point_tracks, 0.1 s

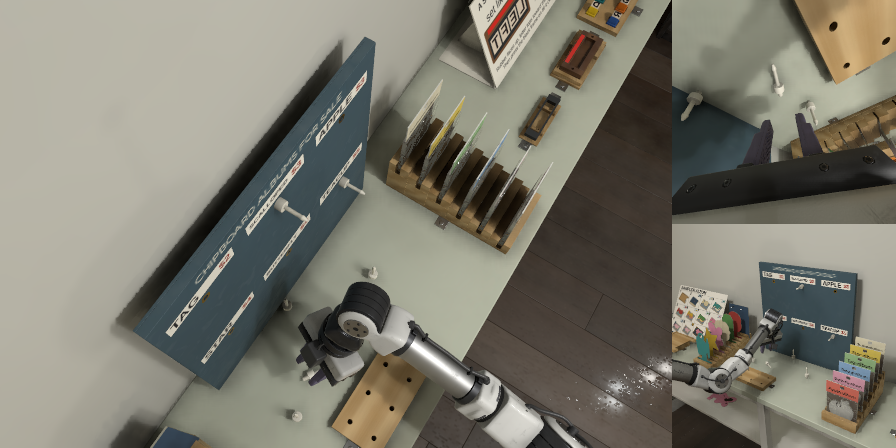R -45 247 1056, -38 55 74, 51 80 -33, 33. Base. Camera 1162, 0 -37 -93
0: (335.4, 338.5, 0.967)
1: (301.3, 354.0, 1.065)
2: (316.5, 380.8, 1.047)
base: (0.000, 0.000, 0.000)

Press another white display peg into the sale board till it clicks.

0: (338.5, 340.6, 0.989)
1: (305.1, 354.5, 1.088)
2: (319.6, 381.0, 1.070)
